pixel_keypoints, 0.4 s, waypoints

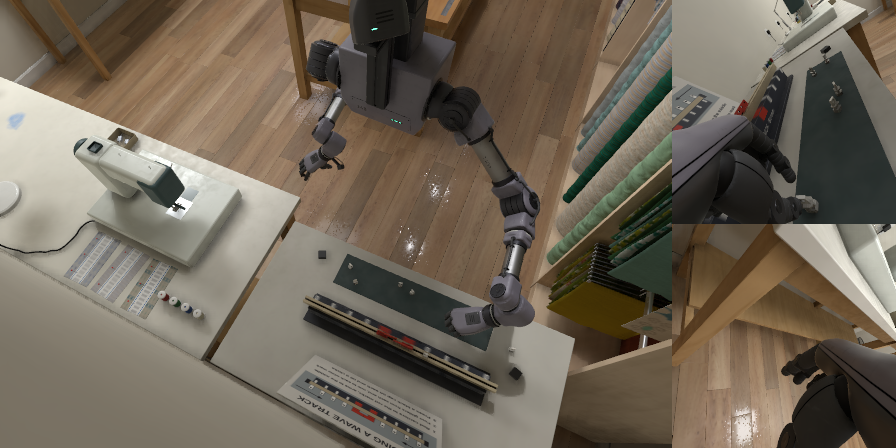R -80 -224 1725, 7 15 99, -93 37 1, 96, tips 15 -12 123, 26 105 124, 5 106 125, -16 106 122, -40 102 103. L 370 311 1257, -9 49 87, 100 4 8, 6, tips 15 -32 125, 22 -61 126, 5 -43 74, -11 -40 66, -27 -38 60. Base. Camera 2207, -5 -47 -88

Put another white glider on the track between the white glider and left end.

R477408500t500500500i500500500r500500500 L628631514617648512612648513t500494500i499505500m500500500r500500500l500500500 B500500500
